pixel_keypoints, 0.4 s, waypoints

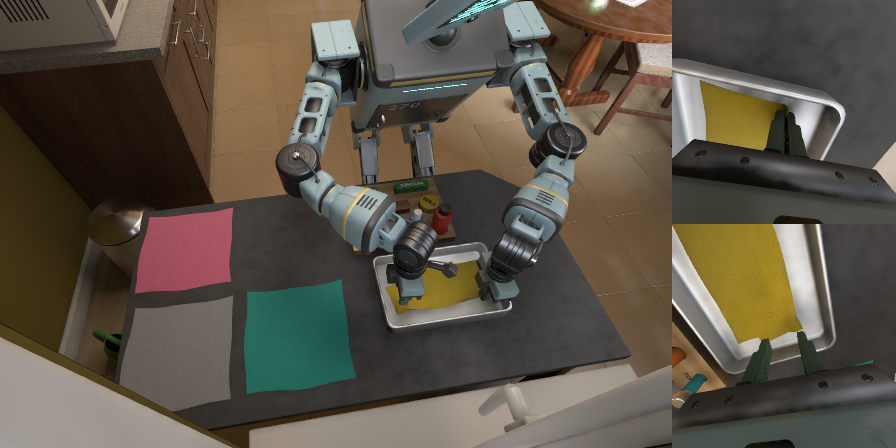R 158 163 926, 1 59 81, 6 81 -58, 37. L 376 178 976, 2 59 81, 15 80 -58, 3. Base. Camera 925, -1 -58 -81

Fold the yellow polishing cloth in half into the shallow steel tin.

R564539543557560540557594536 L662569500649612498644595503 B500500500
